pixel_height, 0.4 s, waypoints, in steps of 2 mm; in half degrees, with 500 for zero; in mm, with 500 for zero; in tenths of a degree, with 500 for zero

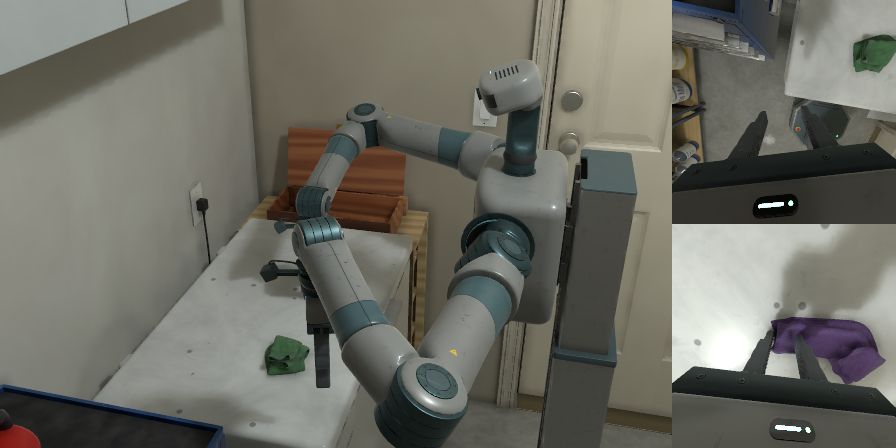R -67 990 1574, 0 100 7, 12 -7 99, 40. L -40 811 1034, 0 100 0, -4 0 100, 63. Base. Camera 1854, -1 45 89, 100 2 0

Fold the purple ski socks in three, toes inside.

R318286430500500499468 L321367521 B500500500
